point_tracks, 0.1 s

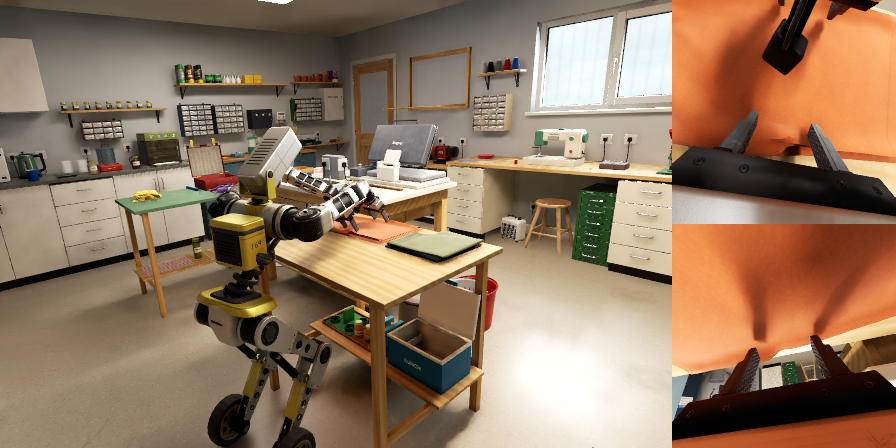R 220 -28 1939, 47 68 56, -63 -18 75, 71. L 68 14 1822, 45 70 55, 63 18 -75, 70. Base. Camera 549, -5 -96 -27
0: (369.3, 199.9, 1.872)
1: (386.3, 218.8, 1.904)
2: (373.0, 215.7, 1.973)
10: (338.1, 207.4, 1.756)
11: (356.3, 227.9, 1.788)
12: (343.5, 224.3, 1.855)
base: (0.000, 0.000, 0.000)

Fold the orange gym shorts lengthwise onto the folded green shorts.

0: (369.5, 201.6, 1.873)
1: (386.5, 220.4, 1.906)
2: (373.2, 217.3, 1.975)
10: (338.1, 209.2, 1.758)
11: (356.3, 229.6, 1.790)
12: (343.5, 226.0, 1.858)
